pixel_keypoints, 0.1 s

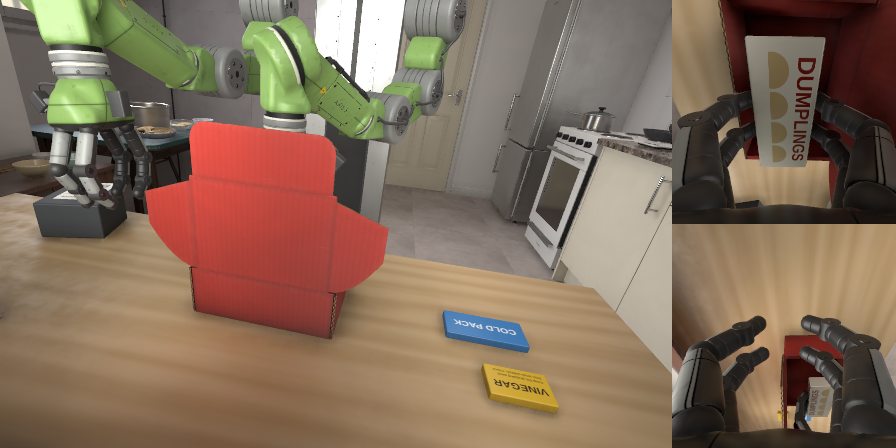R -314 -43 482, 1 94 35, 20 -35 92, 34, tips 19 -25 146, 18 25 146, -18 25 147, -18 -25 146. L -87 14 542, -10 91 39, -18 37 -91, 52, tips 19 34 146, 18 -34 146, -18 -34 146, -18 34 146. Base. Camera 1103, 9 -91 -40

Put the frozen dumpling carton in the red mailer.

R256319500260462496293446504t500500500i500500500m500500500r500500500 L445431517437551530449527503t500486497i500521495m500520495r500480495 B500500500
